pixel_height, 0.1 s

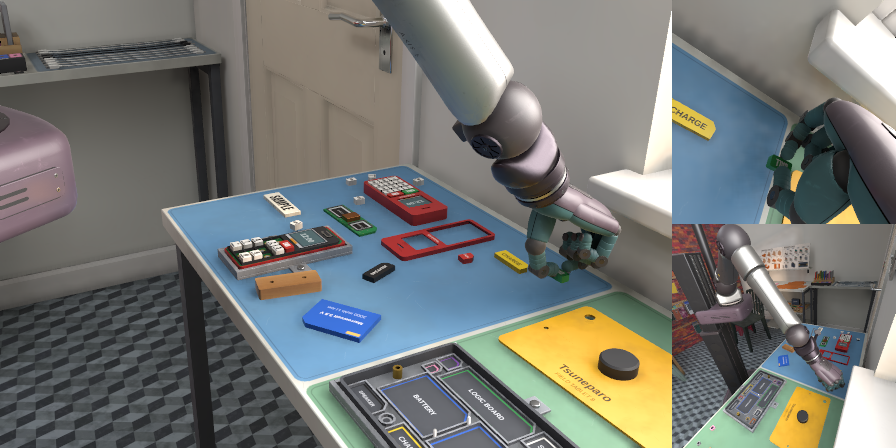R 259 420 770, 0 100 0, 92 0 39, 1, tips 18 34 106, 19 57 108, 6 44 63, -10 42 56, -22 41 51. Base. Camera 450, 0 41 91, 100 0 0

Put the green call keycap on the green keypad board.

R532256055500500500499t501505498i501496498m500500500r499500500l500500500 B500500500
